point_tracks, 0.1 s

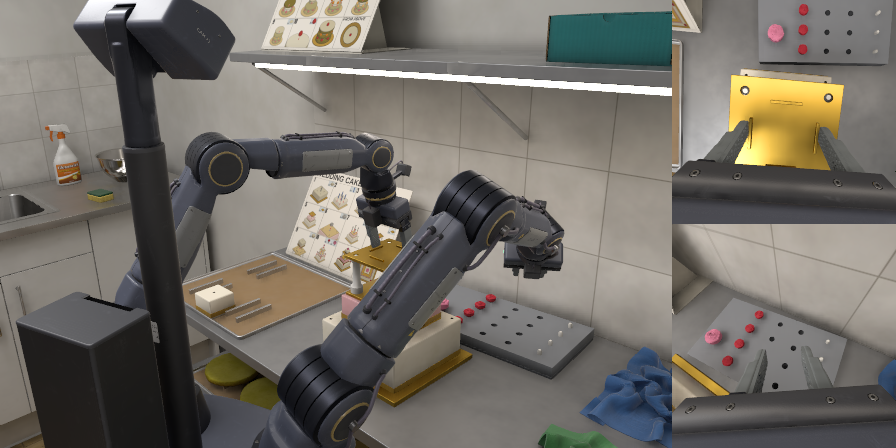R 418 102 1310, 20 40 89, 97 5 -24, 41. L 119 50 1293, 22 85 48, 67 22 -71, 86. Base. Camera 749, -3 -94 -33
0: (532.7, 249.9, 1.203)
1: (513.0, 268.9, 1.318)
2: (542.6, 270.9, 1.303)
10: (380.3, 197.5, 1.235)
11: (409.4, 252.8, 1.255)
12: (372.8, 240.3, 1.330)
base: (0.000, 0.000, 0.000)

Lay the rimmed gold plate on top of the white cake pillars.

0: (532.7, 249.8, 1.203)
1: (513.0, 268.9, 1.318)
2: (542.6, 270.9, 1.303)
10: (380.4, 197.8, 1.236)
11: (412.4, 254.1, 1.250)
12: (370.3, 239.7, 1.336)
